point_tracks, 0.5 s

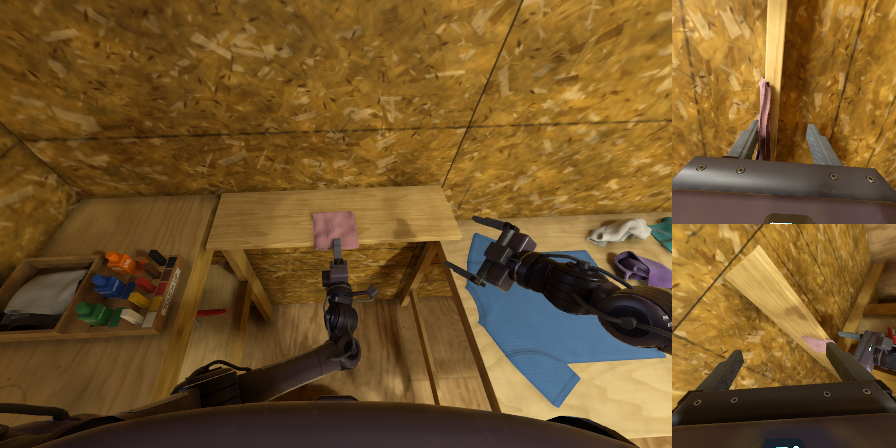R 294 43 602, -42 -29 86, -51 86 3, 110. L 3 77 781, -5 -75 66, 0 66 75, 60. Base. Head 0 52. Camera 1633, 0 -62 -78
0: (517.4, 263.9, 0.498)
1: (478.9, 217.5, 0.599)
2: (449.0, 266.2, 0.604)
10: (338.1, 285.5, 0.701)
11: (336.0, 256.5, 0.811)
12: (336.0, 240.6, 0.750)
base: (0.000, 0.000, 0.000)
head: (0.000, 0.900)

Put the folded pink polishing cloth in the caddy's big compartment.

0: (517.4, 263.9, 0.499)
1: (478.9, 217.4, 0.600)
2: (449.0, 266.2, 0.604)
10: (338.2, 283.6, 0.685)
11: (336.0, 252.4, 0.790)
12: (336.0, 237.0, 0.727)
head: (-0.001, 0.900)
